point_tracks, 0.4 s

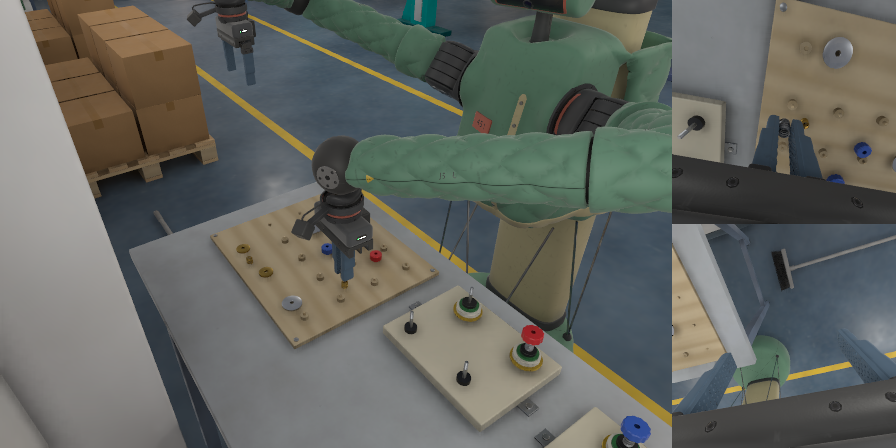R -227 -361 1196, 3 81 59, -51 -49 70, 110. L 14 80 880, 3 81 59, -52 -49 70, 12. Camera 1497, -3 -81 -59
0: (231.9, 18.3, 1.126)
1: (250.5, 79.2, 1.150)
2: (229.5, 63.9, 1.242)
10: (341.3, 212.3, 0.810)
11: (338.0, 263.7, 0.891)
12: (347.8, 273.9, 0.869)

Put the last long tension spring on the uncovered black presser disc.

0: (232.2, 18.0, 1.125)
1: (250.7, 78.9, 1.150)
2: (229.7, 63.6, 1.241)
10: (411.8, 211.7, 0.782)
11: (402.4, 265.1, 0.863)
12: (413.3, 274.9, 0.842)
